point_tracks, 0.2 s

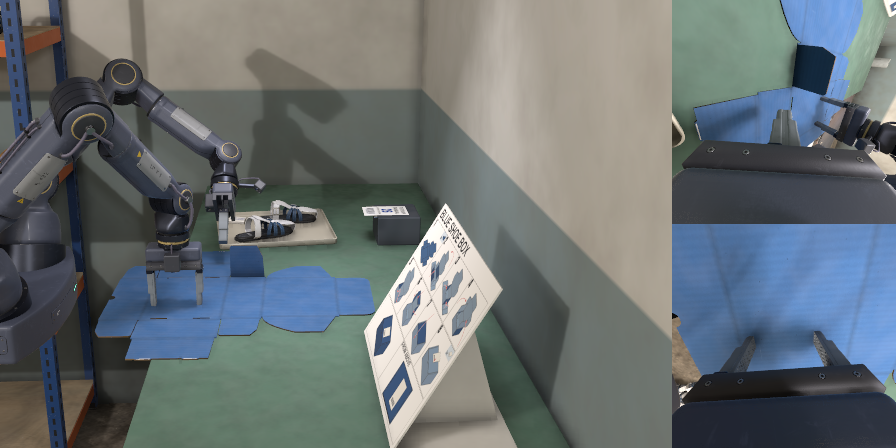R -337 158 1786, 0 95 31, 100 -2 7, 84. L -267 34 2003, 3 89 -45, 3 -45 -89, 0. Base. Camera 1517, 0 -95 -31
0: (172.6, 244.3, 1.749)
1: (150.7, 298.5, 1.782)
2: (200.6, 297.4, 1.789)
10: (223.6, 192.9, 2.057)
11: (221.8, 235.3, 1.994)
12: (222.6, 239.0, 2.012)
base: (0.000, 0.000, 0.000)

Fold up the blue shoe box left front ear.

0: (173.0, 247.5, 1.751)
1: (150.7, 301.4, 1.784)
2: (201.0, 300.5, 1.791)
10: (199.7, 193.0, 2.076)
11: (197.0, 235.0, 2.013)
12: (197.9, 238.7, 2.031)
